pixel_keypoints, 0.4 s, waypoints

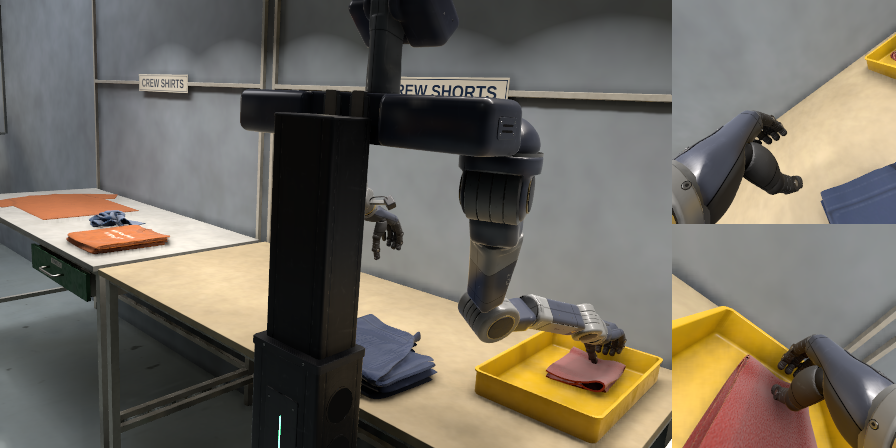R 663 330 1442, 25 83 49, 65 -52 56, 25, tips 15 27 124, 21 67 125, 4 67 125, -13 67 122, -28 68 109. L 138 70 1536, 7 95 32, -69 27 -67, 68, tips 15 -5 125, 21 -88 125, 4 -88 125, -13 -88 121, -28 -88 109. Base. Camera 612, 6 -98 -20

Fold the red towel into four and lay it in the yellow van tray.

R758640500754704498763682503t499488500i500506500m500506500r500507500l500507500 L548474500540543502559531498t500500500i500500500m500500500r500500500l500500500 B500500500
